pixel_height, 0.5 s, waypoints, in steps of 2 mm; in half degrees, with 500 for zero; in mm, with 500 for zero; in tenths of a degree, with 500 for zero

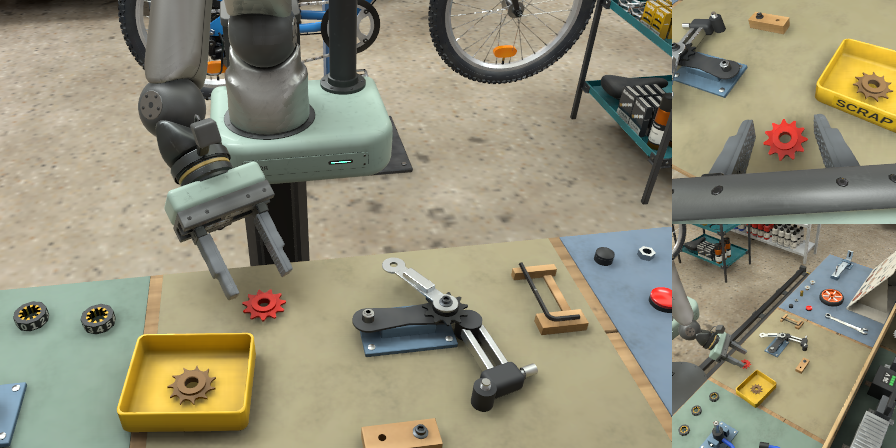R -93 504 552, 46 57 -68, -83 0 -56, 56. Base. Camera 1426, -1 62 79, 100 1 0

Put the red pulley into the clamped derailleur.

R261294448500500500500 B500501500
